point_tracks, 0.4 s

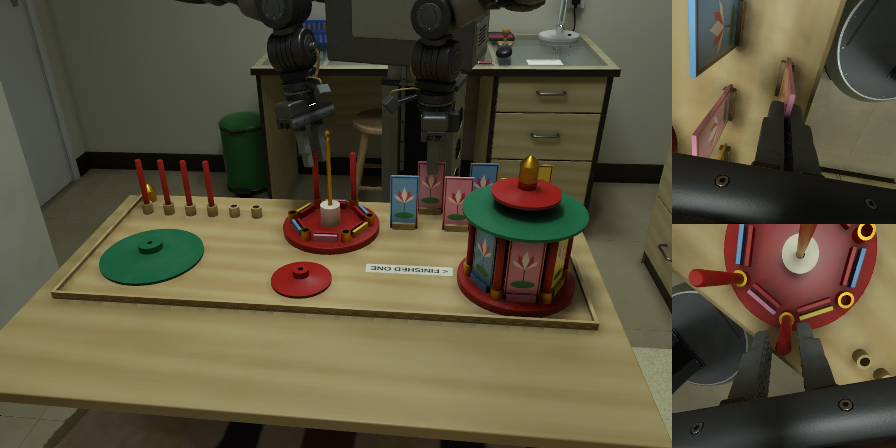R -42 -129 1181, 18 92 36, -70 38 -61, 24. L 187 -111 1173, 4 87 49, 14 -49 86, 3. Base. Camera 595, -4 -87 -49
0: (301.2, 96.4, 1.138)
1: (321.4, 153.7, 1.194)
2: (305.4, 160.6, 1.167)
10: (433.9, 106.5, 1.114)
11: (431.3, 163.6, 1.183)
12: (431.3, 168.4, 1.163)
base: (0.000, 0.000, 0.000)

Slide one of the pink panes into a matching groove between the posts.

0: (295.2, 71.8, 1.114)
1: (316.0, 131.4, 1.171)
2: (299.5, 137.9, 1.144)
10: (427.3, 77.6, 1.092)
11: (425.1, 137.7, 1.160)
12: (424.9, 141.6, 1.143)
